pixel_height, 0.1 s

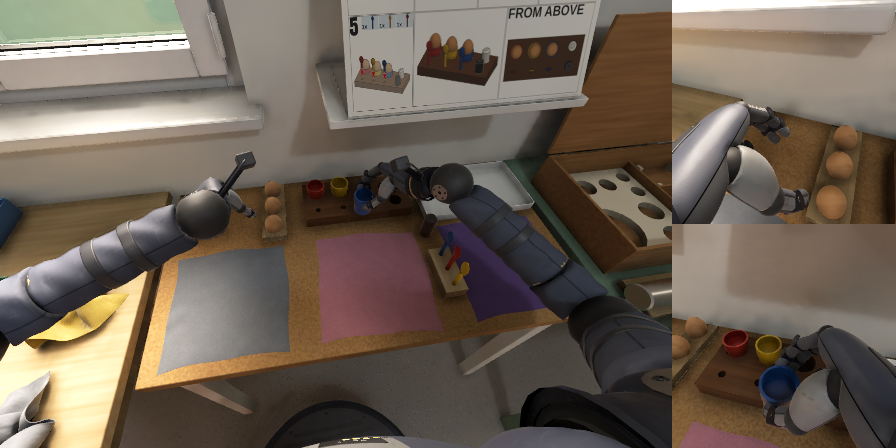R 69 513 485, -59 81 0, -9 -7 99, 40, tips 16 18 124, 23 73 125, 6 73 125, -10 42 56, -22 42 51. L -213 486 437, 27 86 43, 76 8 -64, 64, tips 15 -7 124, 24 -86 125, 6 -86 125, -9 -40 66, -21 -39 60. Base. Head -10 52. Camera 609, 0 79 62, 100 0 0

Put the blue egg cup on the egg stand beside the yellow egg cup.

R369187096500502500485t501515497i499493498m500492498r500500500l500500501 L239202123500500500501t500501500i500500500m500500500r500500500l500500500
